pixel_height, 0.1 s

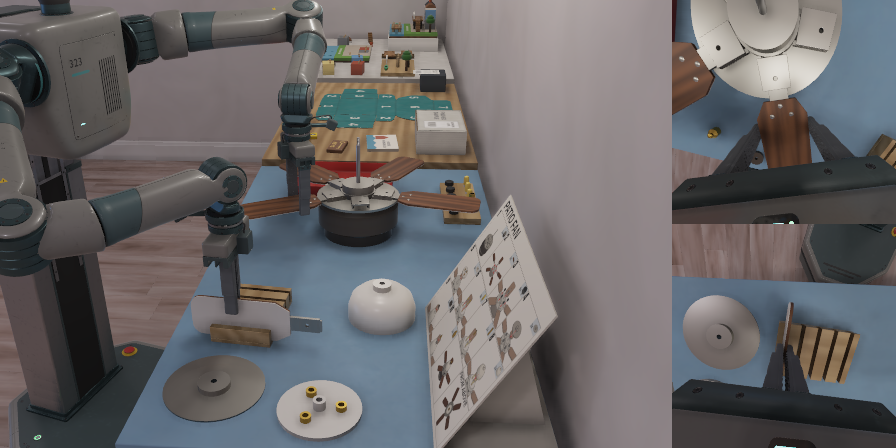R -206 694 1100, 0 100 0, 19 0 98, 5. L -100 663 1518, -1 100 0, 35 0 -94, 84. Base. Camera 771, -1 43 90, 100 1 0

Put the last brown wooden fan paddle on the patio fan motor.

R232305077500500500495 L298201109500500499490 B500500500
